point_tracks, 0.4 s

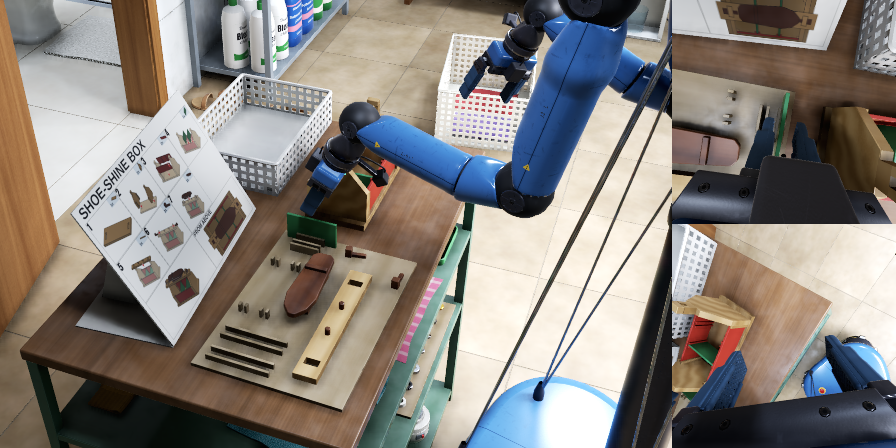R 315 -276 1910, -38 59 71, 89 3 45, 94. L -46 -41 1761, -40 62 68, 36 -57 74, 25. Base. Camera 1152, 1 -79 -61
0: (514.4, 50.3, 1.825)
1: (462.4, 89.2, 1.885)
2: (506.9, 94.5, 1.936)
10: (335.8, 160.6, 1.680)
11: (315.5, 195.6, 1.777)
12: (306.6, 208.3, 1.744)
base: (0.000, 0.000, 0.000)

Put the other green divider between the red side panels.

0: (514.4, 50.4, 1.825)
1: (462.3, 89.3, 1.885)
2: (506.9, 94.6, 1.936)
10: (335.8, 175.8, 1.701)
11: (315.8, 209.6, 1.798)
12: (307.0, 222.5, 1.765)
